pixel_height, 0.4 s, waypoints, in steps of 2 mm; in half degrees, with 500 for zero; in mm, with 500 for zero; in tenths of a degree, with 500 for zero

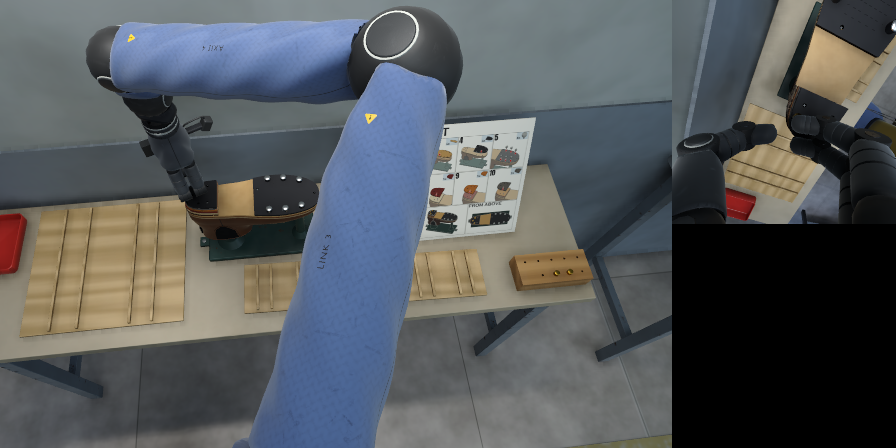R -290 884 554, 1 100 0, 44 0 -90, 15, tips 0 -20 158, 15 17 157, -15 18 160. Base. Camera 1898, 2 89 46, 100 -2 0

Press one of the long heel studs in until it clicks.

R210183511500499501506t500499500i500507509m500502500 B500500500
